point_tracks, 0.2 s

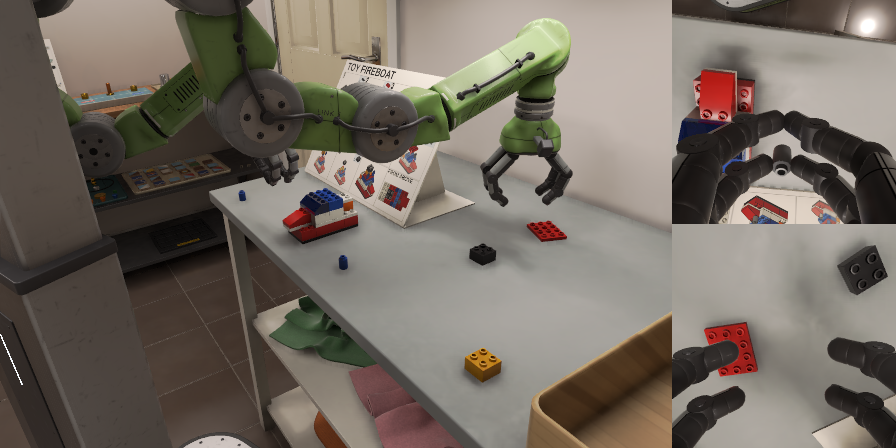R 329 -47 917, 5 87 48, -100 4 4, 58, tips 18 -37 138, 18 37 137, -18 37 137, -18 -37 137. L -115 -98 1032, 18 85 50, -58 -31 75, 0, tips 18 6 146, 18 -7 146, -18 -15 146, -18 13 146. Base. Camera 469, -7 -90 -44
0: (529.7, 131.7, 0.859)
1: (543.1, 195.9, 0.915)
2: (498.5, 197.5, 0.918)
3: (0.018, -0.037, 0.138)
4: (0.018, 0.037, 0.137)
5: (-0.018, 0.037, 0.137)
6: (-0.018, -0.037, 0.137)
10: (262.1, 116.7, 0.973)
11: (274.9, 172.7, 1.040)
12: (279.9, 175.1, 1.025)
13: (0.018, 0.006, 0.146)
14: (0.018, -0.007, 0.146)
15: (-0.018, -0.015, 0.146)
16: (-0.018, 0.013, 0.146)
base: (0.000, 0.000, 0.000)

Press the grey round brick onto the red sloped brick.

0: (555.3, 133.7, 0.863)
1: (568.4, 197.2, 0.919)
2: (525.2, 201.1, 0.917)
3: (0.018, -0.036, 0.137)
4: (0.018, 0.037, 0.138)
6: (-0.018, -0.036, 0.137)
10: (269.5, 122.0, 0.941)
11: (282.9, 179.7, 1.006)
12: (287.7, 182.4, 0.991)
13: (0.018, 0.005, 0.145)
14: (0.018, -0.004, 0.144)
15: (-0.018, -0.010, 0.145)
16: (-0.018, 0.008, 0.144)
